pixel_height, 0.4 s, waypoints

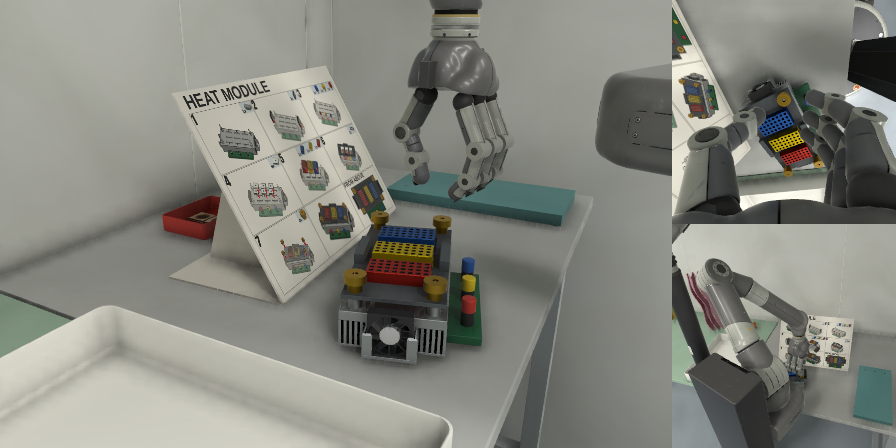R 147 208 744, 0 100 0, 75 0 -67, 51, tips 0 -37 176, 30 36 178, 0 36 178, -30 36 178. Base. Camera 361, 0 35 94, 100 0 0

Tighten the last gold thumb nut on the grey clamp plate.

R438112236500488500580t500454500i500540500m500541500r500540500 B500500500
